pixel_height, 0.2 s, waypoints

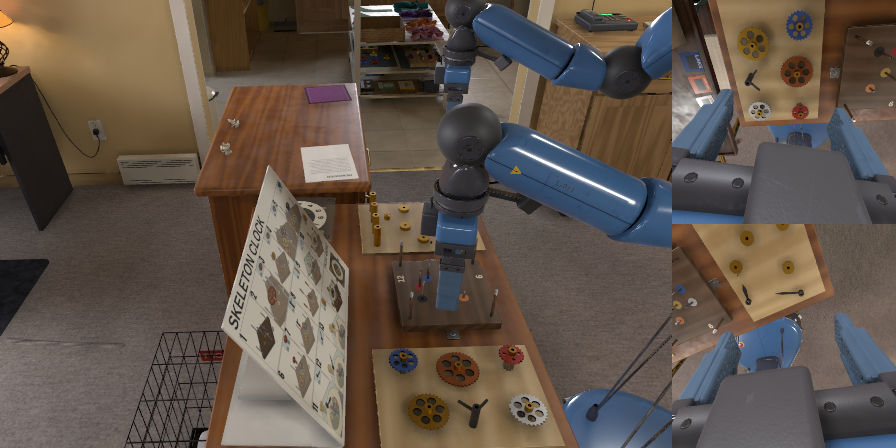R 241 475 1053, 0 100 0, 23 0 97, 94. L 151 502 568, 0 100 0, 23 0 97, 94. Base. Camera 752, -1 58 81, 100 2 0

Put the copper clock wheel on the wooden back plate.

R450117275500500500500 L447275250500500500500 B514487511
